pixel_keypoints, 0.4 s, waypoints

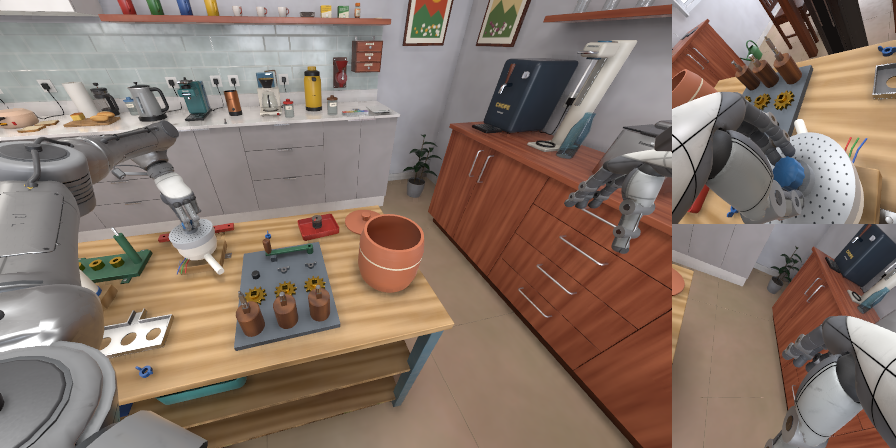R 435 -7 390, 0 79 62, 31 -59 75, 104, tips 9 -10 133, 25 112 135, 7 113 135, -11 113 131. L -463 -5 720, -1 79 61, -81 -36 45, 36, tips 14 -25 134, 26 -77 135, 6 -77 135, -10 -44 68. Base. Head 18 38. Camera 609, 0 -78 -62

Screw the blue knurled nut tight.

R817388497777528498738464498 L334445496339498471362494523t500500500i500500500m500501500r500501503 B500500500
